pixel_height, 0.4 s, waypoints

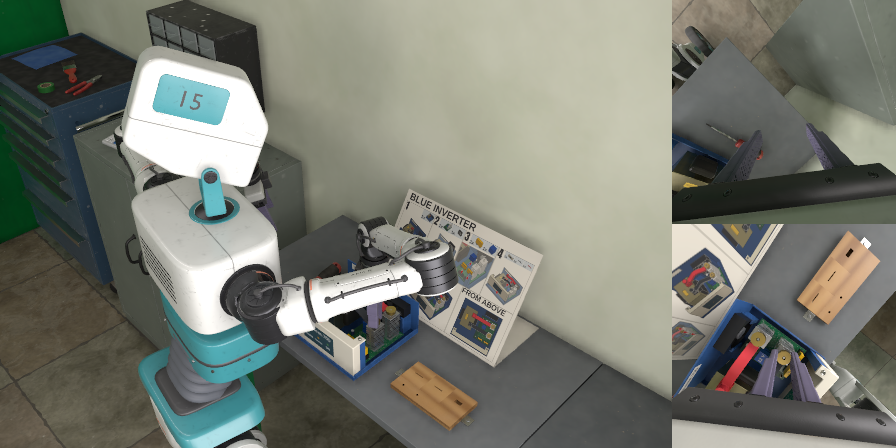R 53 1172 1257, 0 100 0, -32 0 -95, 23. L -225 1108 1618, 20 94 27, -16 -24 96, 80. Base. Camera 1285, -2 58 82, 100 4 0

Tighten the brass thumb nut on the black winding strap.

R374317114500574500515 L269215177500500500500 B500500500
